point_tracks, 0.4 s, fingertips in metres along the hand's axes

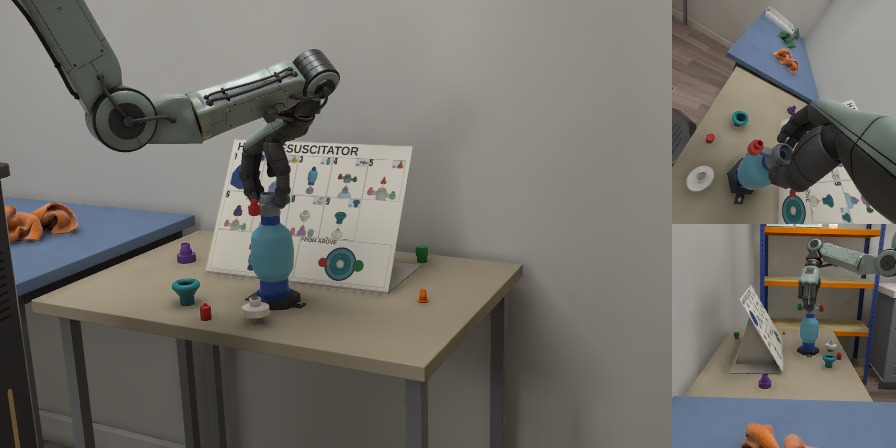R -127 -52 1621, 4 97 25, -70 -15 70, 43, tips 19 25 149, 30 87 150, 8 87 150, -13 48 79. Base. Camera 1328, -4 -97 -25
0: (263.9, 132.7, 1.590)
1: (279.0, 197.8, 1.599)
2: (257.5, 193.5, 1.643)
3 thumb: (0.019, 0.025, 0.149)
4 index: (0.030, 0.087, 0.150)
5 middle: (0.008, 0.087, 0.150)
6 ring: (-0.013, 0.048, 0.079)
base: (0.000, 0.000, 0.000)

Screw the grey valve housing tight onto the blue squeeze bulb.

0: (264.1, 135.9, 1.592)
1: (275.1, 200.2, 1.609)
2: (261.8, 197.4, 1.636)
3 thumb: (0.020, 0.039, 0.146)
4 index: (0.030, 0.079, 0.149)
5 middle: (0.008, 0.078, 0.148)
6 ring: (-0.013, 0.048, 0.077)
